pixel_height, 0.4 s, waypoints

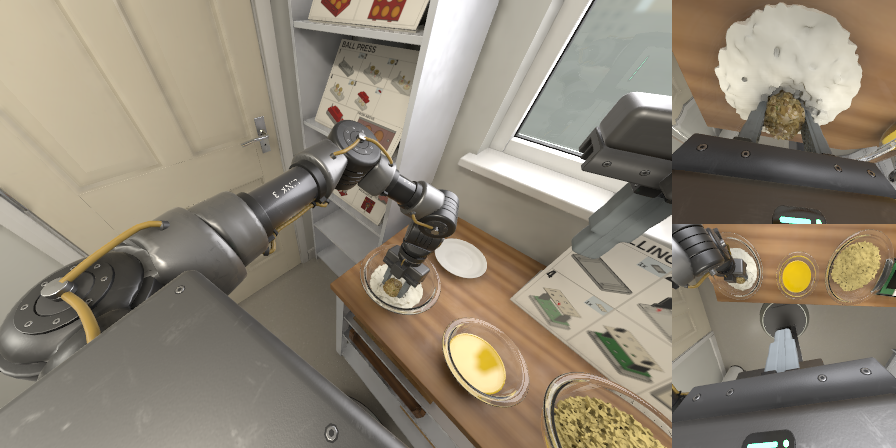R 253 171 142, 0 100 0, 82 0 -57, 0. L 168 606 327, -23 96 -19, 65 0 -76, 46. Base. Head 34 46. Camera 642, 0 72 70, 100 0 0

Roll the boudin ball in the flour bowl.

R591241471500500500501 L391288036487500514532 B500500500 E500500
